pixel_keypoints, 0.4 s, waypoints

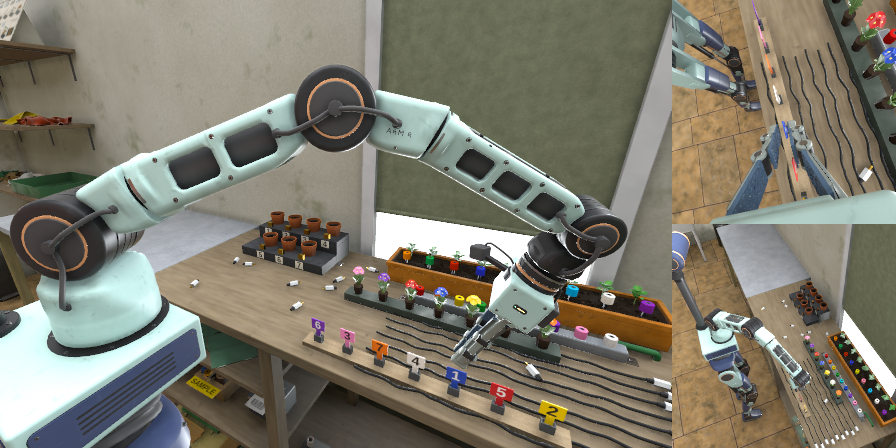R 226 224 555, -35 79 51, 49 -31 81, 16. Base. Camera 516, -1 -94 -35

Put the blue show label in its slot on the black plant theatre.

R663648525620721523623700522
